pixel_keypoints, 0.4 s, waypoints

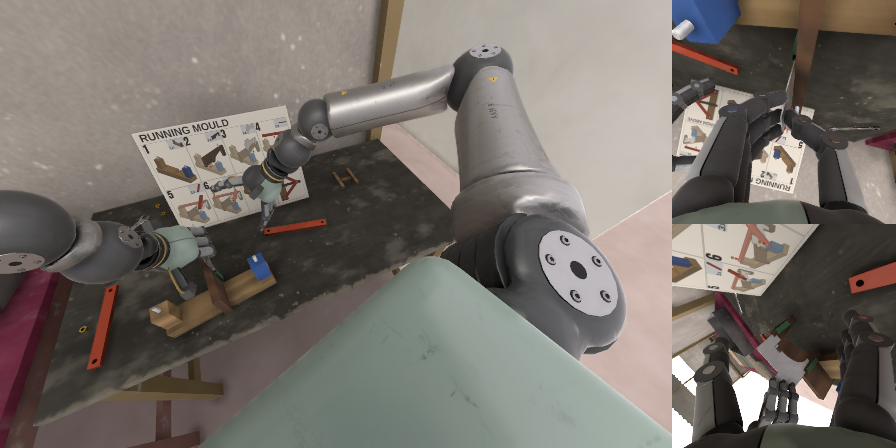R -251 -48 597, -69 47 55, 71 58 40, 126, tips 0 -76 145, 23 74 147, 0 74 147, -23 74 147. L -313 57 508, -11 9 99, -88 45 -14, 0, tips 0 7 144, 23 -6 146, 0 -6 146, -23 -6 146. Base. Camera 587, 0 -62 -79

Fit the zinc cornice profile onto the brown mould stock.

R429433500t500500500i500500500m500499500r500500500 L329543513359543510367537510t500473483i500513493m500517491r500515492 B500500500
